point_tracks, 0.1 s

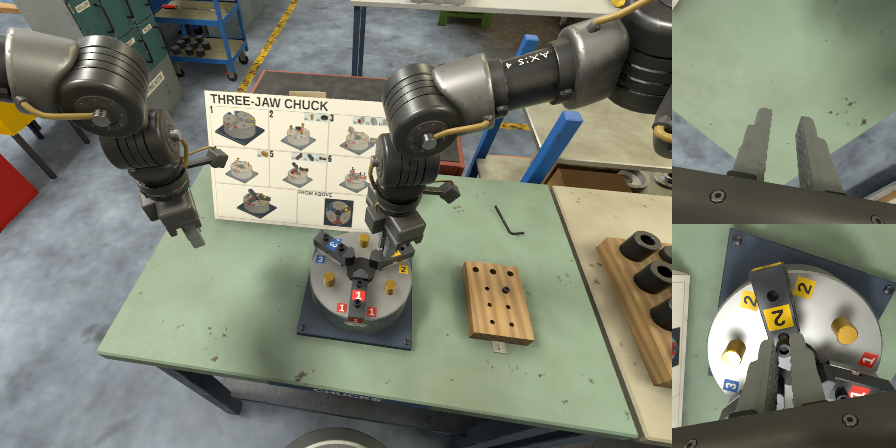R 94 41 608, 0 62 79, 37 73 -57, 12. L -252 19 591, 0 62 78, 45 70 -56, 22. Base. Camera 647, 0 -62 -78
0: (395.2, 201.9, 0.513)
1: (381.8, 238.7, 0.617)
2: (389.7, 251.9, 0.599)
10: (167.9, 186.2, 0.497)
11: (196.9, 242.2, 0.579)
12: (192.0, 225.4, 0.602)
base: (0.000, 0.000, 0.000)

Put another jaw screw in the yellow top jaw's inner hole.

0: (394.4, 205.7, 0.521)
1: (382.6, 243.8, 0.621)
2: (387.5, 252.1, 0.609)
10: (167.8, 186.2, 0.497)
11: (196.8, 242.2, 0.579)
12: (191.9, 225.5, 0.602)
